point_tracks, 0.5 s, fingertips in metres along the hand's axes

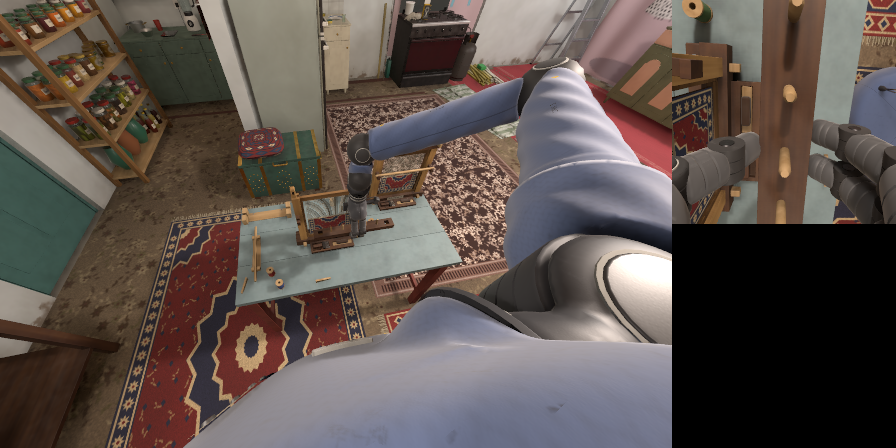R 75 12 921, 0 59 81, 19 79 -58, 34, tips 0 -28 176, 15 28 178, -15 28 178. Base. Head -23 53. Camera 994, 0 -59 -81
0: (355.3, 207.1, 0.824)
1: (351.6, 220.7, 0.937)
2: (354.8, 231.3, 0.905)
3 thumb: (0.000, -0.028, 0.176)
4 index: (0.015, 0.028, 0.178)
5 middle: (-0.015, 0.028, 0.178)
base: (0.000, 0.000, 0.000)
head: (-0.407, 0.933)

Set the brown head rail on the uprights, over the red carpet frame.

0: (336.7, 173.3, 0.742)
1: (335.6, 194.2, 0.850)
2: (337.6, 201.8, 0.828)
3 thumb: (0.000, -0.009, 0.169)
4 index: (0.015, 0.012, 0.173)
5 middle: (-0.015, 0.015, 0.174)
head: (-0.405, 0.933)
